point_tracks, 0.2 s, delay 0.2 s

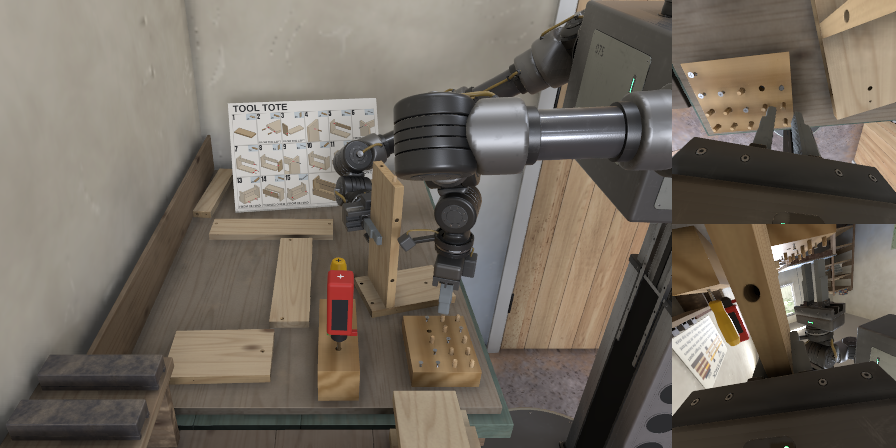R 98 27 1069, 27 49 -83, 96 -13 24, 18. L 209 150 1011, 0 86 51, 31 -48 82, 23. Base. Camera 741, 1 -86 -51
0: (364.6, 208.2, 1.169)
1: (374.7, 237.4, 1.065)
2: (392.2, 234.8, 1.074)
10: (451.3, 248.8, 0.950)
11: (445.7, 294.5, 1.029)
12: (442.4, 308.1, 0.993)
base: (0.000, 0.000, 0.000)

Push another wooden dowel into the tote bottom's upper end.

0: (364.6, 208.2, 1.168)
1: (378.9, 236.9, 1.067)
2: (388.1, 235.5, 1.072)
10: (449.6, 262.2, 0.963)
11: (443.6, 306.2, 1.042)
12: (440.5, 320.0, 1.007)
